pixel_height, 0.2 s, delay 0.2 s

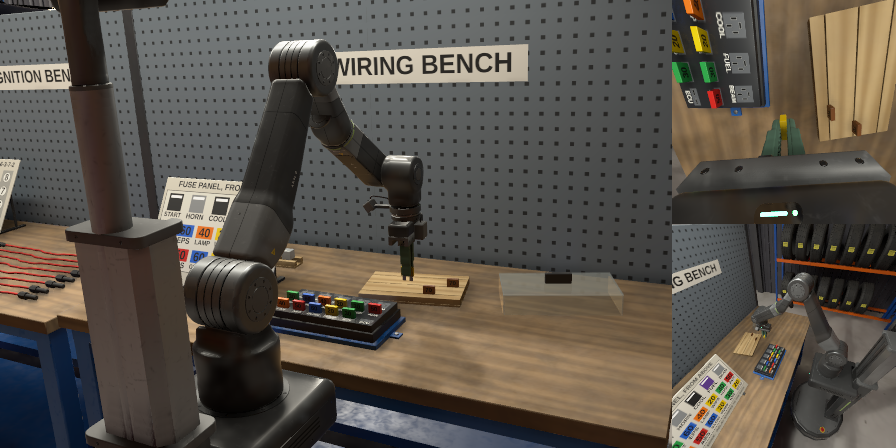R 131 543 1507, 1 100 1, 41 -1 91, 8. Base. Camera 659, -2 27 96, 100 6 0

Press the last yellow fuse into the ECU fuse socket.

R382281117500506500492 B500500500
